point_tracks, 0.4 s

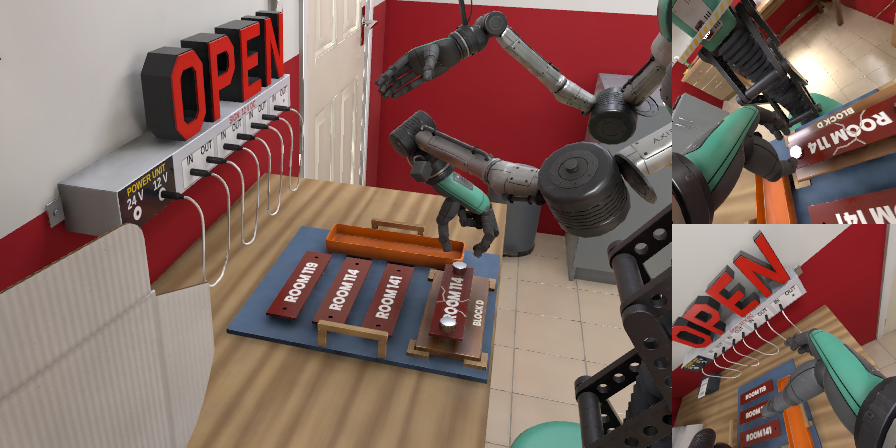R 137 -290 1274, -51 69 -51, -72 -2 69, 96, tips 15 -12 123, 21 106 124, 4 106 125, -13 107 122, -28 104 102. L 224 40 1116, -3 89 45, -99 -9 12, 37, tips 15 -21 124, 23 -73 125, 6 -72 125, -10 -40 66, -21 -39 60. Base. Camera 633, 2 -89 -45
0: (429.0, 46.4, 1.336)
1: (426.5, 75.1, 1.234)
2: (380.7, 82.7, 1.315)
3: (0.015, -0.012, 0.123)
4: (0.021, 0.106, 0.124)
5: (0.004, 0.106, 0.125)
6: (-0.013, 0.107, 0.122)
7: (-0.028, 0.104, 0.102)
10: (470.4, 182.8, 1.061)
11: (445.7, 244.0, 1.119)
12: (478.4, 247.0, 1.112)
13: (0.015, -0.021, 0.124)
14: (0.023, -0.073, 0.125)
15: (0.006, -0.072, 0.125)
16: (-0.010, -0.040, 0.066)
17: (-0.021, -0.039, 0.060)
base: (0.000, 0.000, 0.000)

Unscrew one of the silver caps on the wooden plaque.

0: (429.1, 46.5, 1.335)
1: (426.7, 75.2, 1.234)
2: (380.8, 82.9, 1.314)
10: (469.8, 184.8, 1.066)
11: (445.2, 245.6, 1.124)
12: (478.2, 248.6, 1.117)
13: (0.015, -0.020, 0.124)
15: (0.006, -0.073, 0.125)
16: (-0.010, -0.041, 0.066)
17: (-0.020, -0.039, 0.060)
